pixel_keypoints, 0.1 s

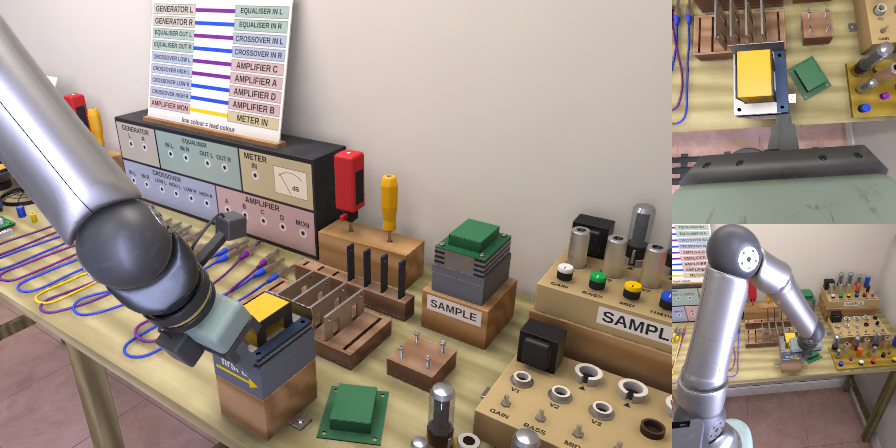R -105 153 652, 33 61 72, 81 21 -55, 0. Camera 539, -3 -91 -41

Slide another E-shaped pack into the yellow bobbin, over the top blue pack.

R351582485397676478411682479
